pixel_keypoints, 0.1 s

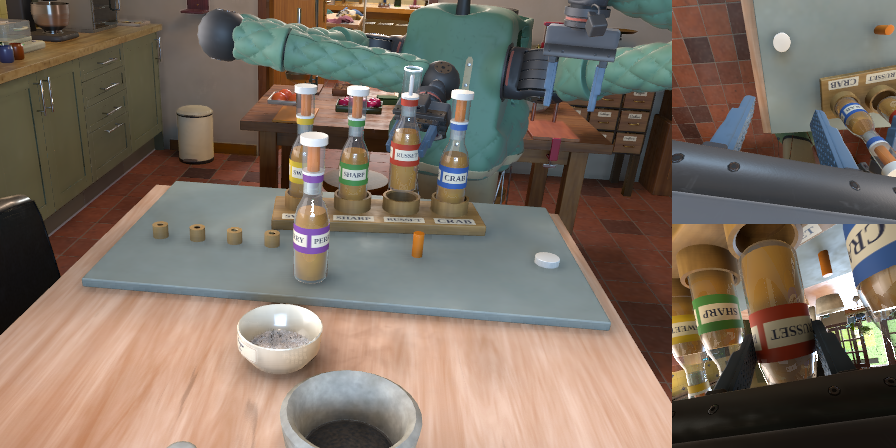R 140 -152 1269, -40 74 -53, 90 20 -39, 57. L 397 -209 1085, -5 91 40, -92 -19 33, 60. Base. Camera 1449, 4 -92 -40

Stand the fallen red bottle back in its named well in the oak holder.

R590328498555382495586390498 L745206500707311500756320500 B500500500
